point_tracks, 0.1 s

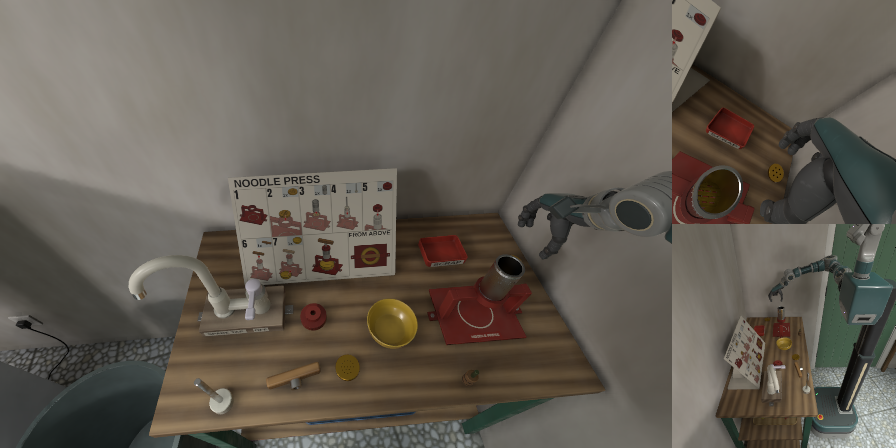R 407 26 616, -1 67 74, -1 -74 67, 66, tips 15 6 124, 24 87 125, 6 88 125, -10 40 66, -21 39 60. Base. Camera 1542, 0 -66 -75
0: (569.2, 191.9, 0.527)
1: (544.9, 253.0, 0.587)
2: (525.6, 220.1, 0.645)
3: (0.015, 0.006, 0.124)
4: (0.024, 0.087, 0.125)
5: (0.006, 0.088, 0.125)
6: (-0.010, 0.040, 0.066)
7: (-0.021, 0.039, 0.060)
base: (0.000, 0.000, 0.000)

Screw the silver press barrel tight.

0: (558.3, 205.0, 0.517)
1: (535.7, 265.7, 0.577)
2: (515.1, 231.2, 0.635)
3: (0.015, 0.005, 0.124)
4: (0.024, 0.088, 0.125)
5: (0.006, 0.088, 0.126)
6: (-0.010, 0.041, 0.065)
